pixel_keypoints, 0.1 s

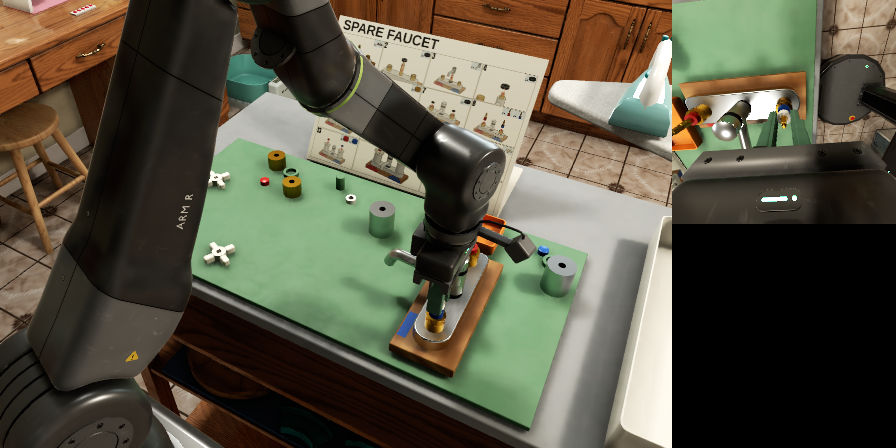R 142 104 794, 0 75 66, -49 58 -66, 18. Base. Camera 715, 0 -75 -66

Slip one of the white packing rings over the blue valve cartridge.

R612521506603608498598623513 B500500500
